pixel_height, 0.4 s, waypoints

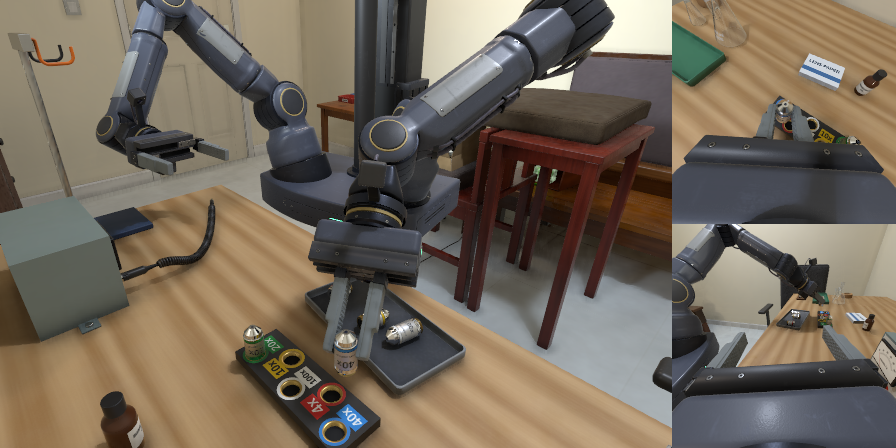R -247 220 695, 83 7 -56, -55 -7 -83, 110. L 8 287 311, -23 63 -74, -96 0 29, 22. Camera 370, -1 45 89, 100 1 0

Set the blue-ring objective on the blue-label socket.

R195159150500500500500 L337392053500500500478
